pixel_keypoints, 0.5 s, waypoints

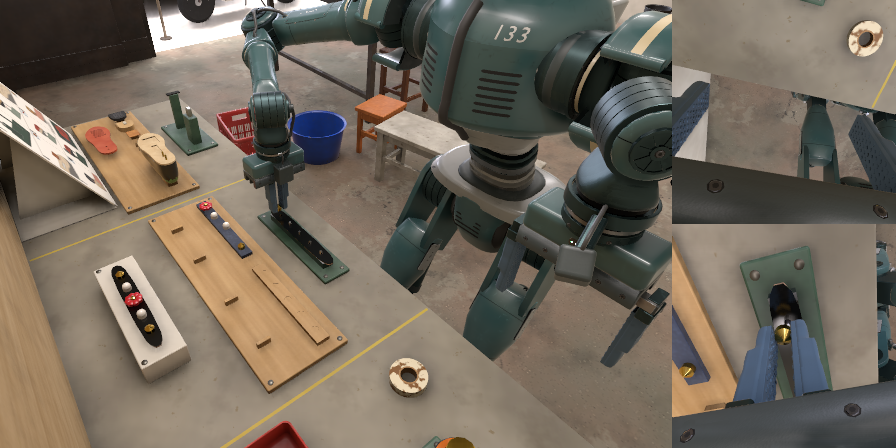R -119 -41 929, -1 77 64, 80 -38 47, 13. L 226 91 463, 0 77 64, -61 -50 61, 110. Base. Camera 617, 0 -77 -64

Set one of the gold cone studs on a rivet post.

R439400509440476511447471505 L761496500 B500500500
